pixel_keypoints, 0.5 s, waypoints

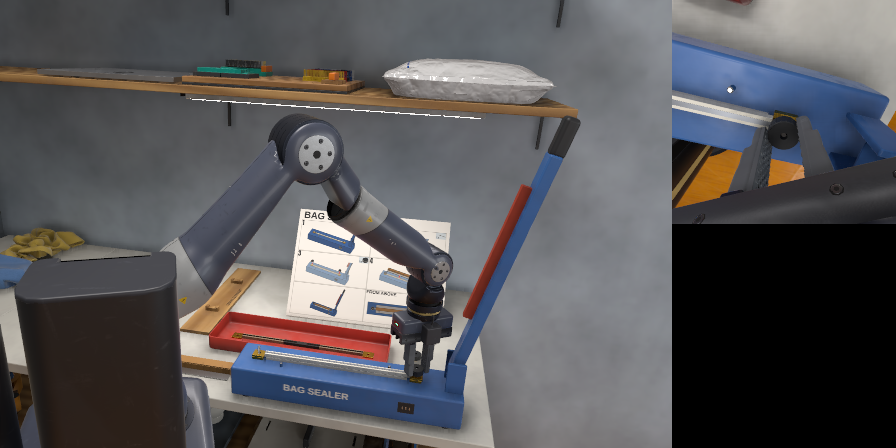R 162 286 1011, -5 95 31, 93 -7 36, 27. Base. Camera 685, 5 -95 -32

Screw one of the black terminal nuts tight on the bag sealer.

R586632500575708515583714486 B500500500
